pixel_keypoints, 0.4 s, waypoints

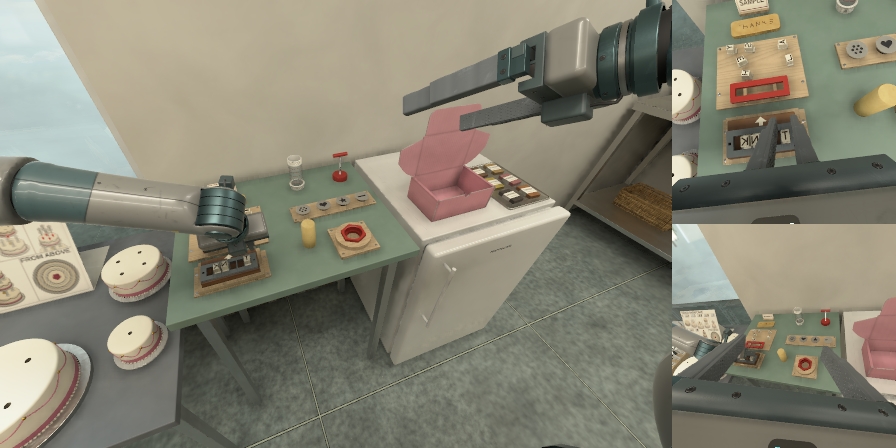R 154 -159 387, -59 -6 80, 81 -6 59, 128. L -230 58 675, -18 29 94, 94 -24 25, 22. Base. Camera 575, 0 -74 -67

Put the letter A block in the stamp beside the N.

R705290502573318502632347502 L400454679416474652398480652 B500500500
